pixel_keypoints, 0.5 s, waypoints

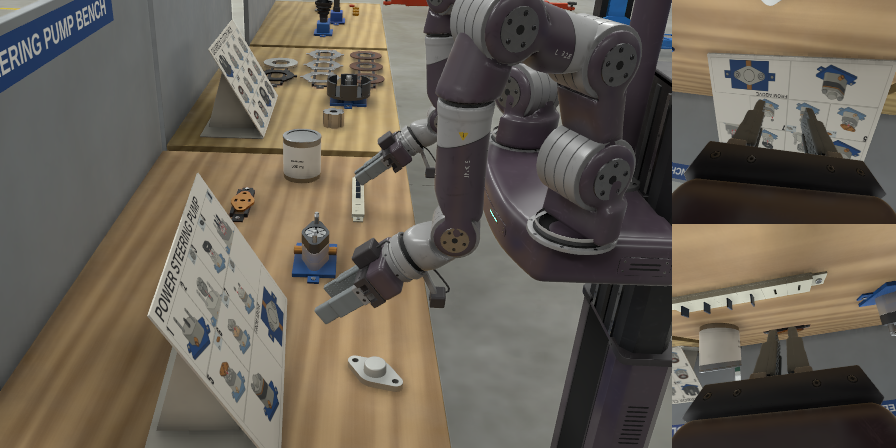R 61 -111 1604, -79 55 28, 1 47 -88, 14. L -7 115 1030, -76 49 43, -20 45 -87, 52. Base. Camera 729, 2 -89 -46

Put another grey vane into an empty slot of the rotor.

R563402532522440534521448534 L558558501489633501499594501 B500500500
